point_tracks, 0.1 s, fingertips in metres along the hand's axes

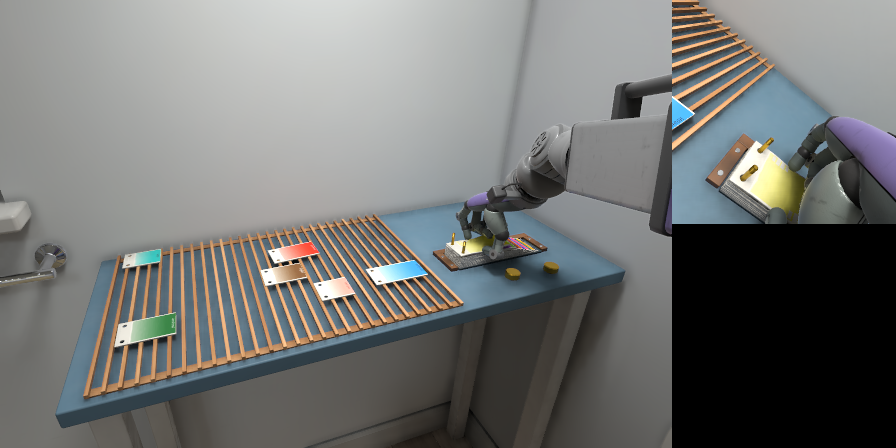R 249 44 732, -3 90 44, -34 -42 84, 19, tips 17 21 105, 17 75 105, 6 35 82, -8 31 75, -18 32 67. Base. Camera 396, -1 -89 -45
0: (488.7, 183.8, 0.679)
1: (482.8, 252.9, 0.715)
2: (469.2, 242.6, 0.748)
3 thumb: (0.017, 0.021, 0.105)
4 index: (0.017, 0.075, 0.105)
5 middle: (0.006, 0.035, 0.082)
6 ring: (-0.008, 0.031, 0.075)
7 little: (-0.018, 0.032, 0.067)
base: (0.000, 0.000, 0.000)

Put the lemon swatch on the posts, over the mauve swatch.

0: (488.7, 183.7, 0.679)
1: (483.0, 253.0, 0.715)
2: (469.1, 242.4, 0.748)
3 thumb: (0.017, 0.020, 0.105)
4 index: (0.017, 0.076, 0.105)
6 ring: (-0.008, 0.031, 0.076)
7 little: (-0.017, 0.032, 0.067)
